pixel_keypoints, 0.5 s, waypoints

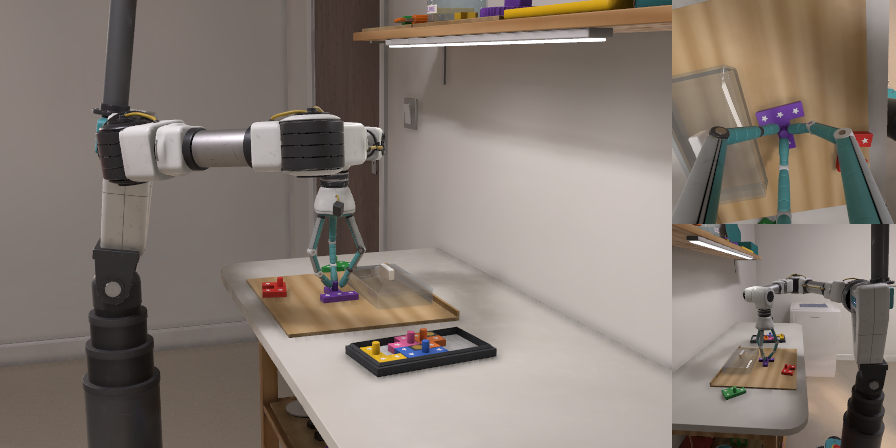R -2 121 1776, 1 98 20, -91 -8 41, 14, tips 0 -15 198, 12 7 197, -11 6 198. Camera 506, -1 -98 -19

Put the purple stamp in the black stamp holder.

R498503500504588501493585500t500502502i499500502m501499502
